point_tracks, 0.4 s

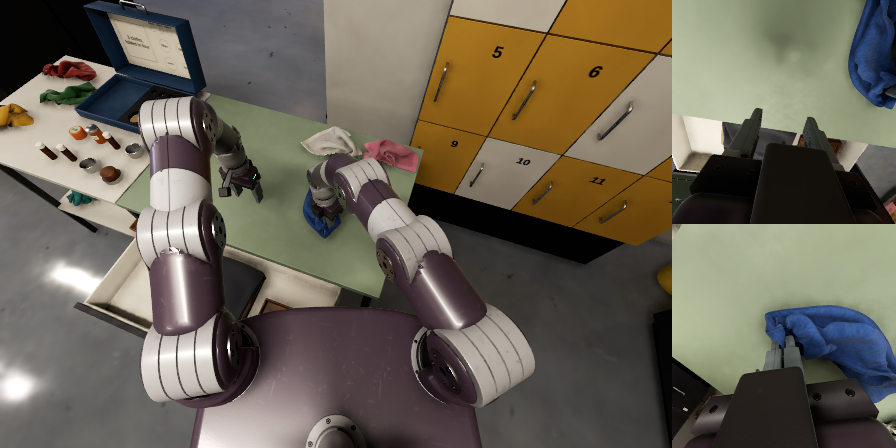R -22 -7 996, 8 55 83, -72 -54 43, 7. L -265 -90 915, 0 49 87, 94 30 -17, 60. Base. Head 0 60. Camera 1024, 0 -50 -87
0: (324.3, 198.4, 0.897)
1: (331.2, 223.1, 0.990)
2: (325.4, 218.8, 1.002)
10: (236.5, 167.6, 0.811)
11: (259.6, 197.1, 0.908)
12: (236.3, 189.6, 0.922)
base: (0.000, 0.000, 0.000)
head: (-0.002, 1.048)

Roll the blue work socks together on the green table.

0: (321.4, 196.4, 0.901)
1: (329.8, 222.4, 0.993)
2: (318.4, 213.1, 1.014)
10: (236.5, 167.7, 0.811)
11: (259.7, 197.2, 0.908)
12: (236.3, 189.6, 0.922)
